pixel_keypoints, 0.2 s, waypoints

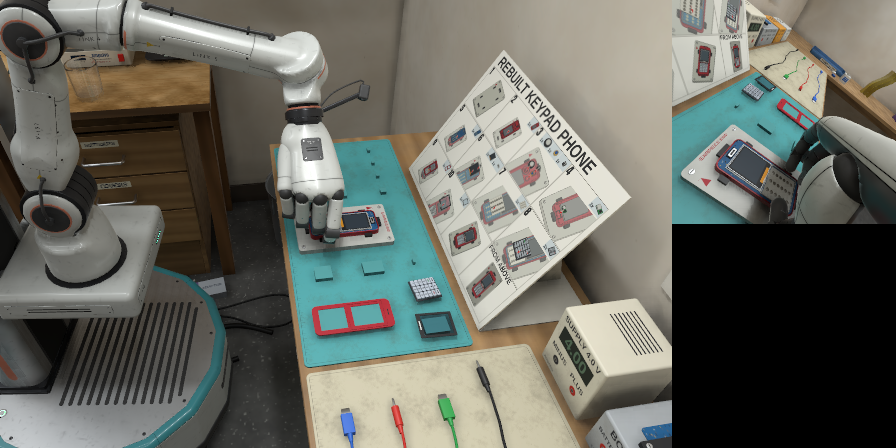R -23 4 987, -2 73 69, 18 68 -71, 25, tips 24 34 154, 24 98 156, 9 62 100, -14 58 89, -31 56 81. Base. Camera 704, 2 -72 -69

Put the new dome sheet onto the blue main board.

R481430477480497476483518480t500506498i500497499m500500501r500499501l501499500 B500500500
